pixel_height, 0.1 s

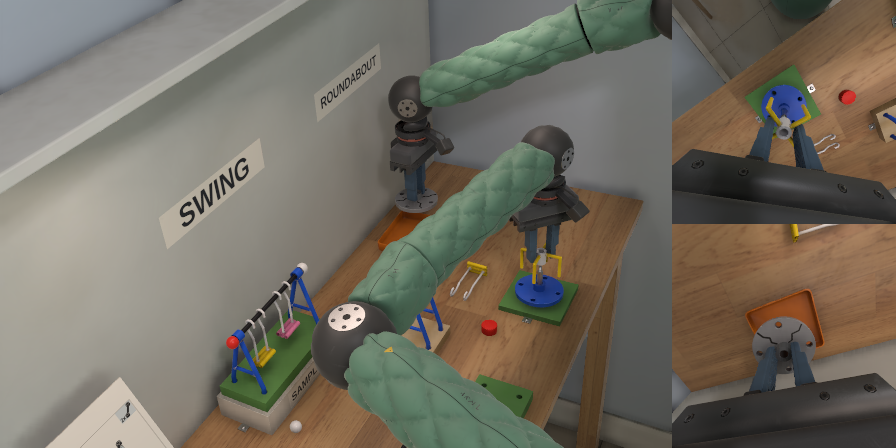R 78 861 1375, 0 100 0, -57 0 -82, 20. L 284 870 1145, 0 100 0, -97 0 -26, 27. Base. Camera 980, -6 56 83, 99 10 0

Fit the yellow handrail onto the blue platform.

R415190119500500500492 L540254105501501500491 B500500500
